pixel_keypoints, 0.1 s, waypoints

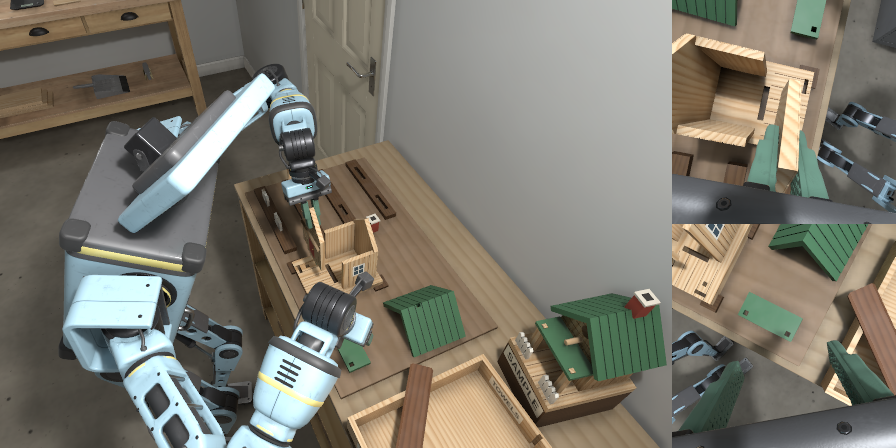R 24 218 936, 17 39 91, 90 32 -30, 80. L -59 -6 1176, 14 87 48, -91 30 -28, 12. Base. Camera 1923, 0 -68 -73

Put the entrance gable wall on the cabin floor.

R501641500489644500533672500 L484455506488520507495516504 B500500500
